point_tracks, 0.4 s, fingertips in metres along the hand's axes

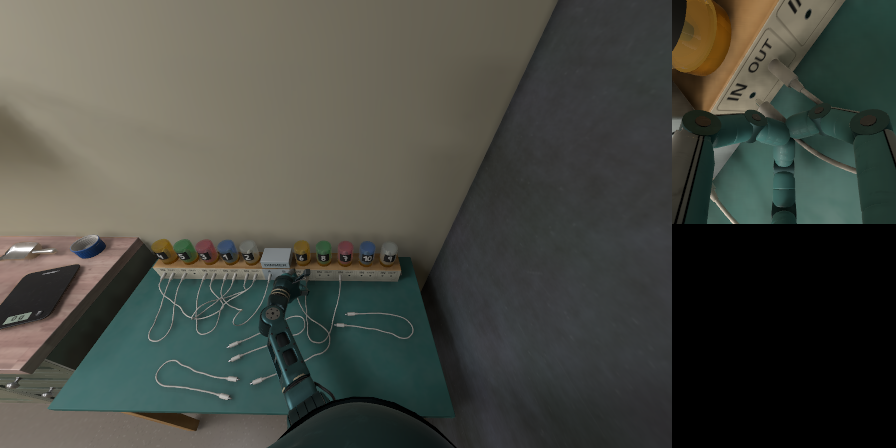R -146 229 871, 17 13 98, 11 98 -15, 0, tips 0 -4 133, 9 5 138, -9 5 138. Base. Head 17 43. Camera 801, 0 -73 -68
0: (284.3, 287.9, 0.754)
1: (296.4, 280.6, 0.872)
2: (296.8, 286.0, 0.869)
3 thumb: (0.000, -0.004, 0.133)
4 index: (0.009, 0.005, 0.138)
5 middle: (-0.009, 0.005, 0.138)
base: (0.000, 0.000, 0.000)
head: (0.300, 0.748)

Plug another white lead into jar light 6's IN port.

0: (284.5, 284.0, 0.761)
1: (296.4, 275.9, 0.881)
2: (297.1, 286.7, 0.873)
3 thumb: (0.000, 0.012, 0.119)
4 index: (-0.019, -0.011, 0.106)
5 middle: (0.019, -0.011, 0.107)
head: (0.298, 0.748)
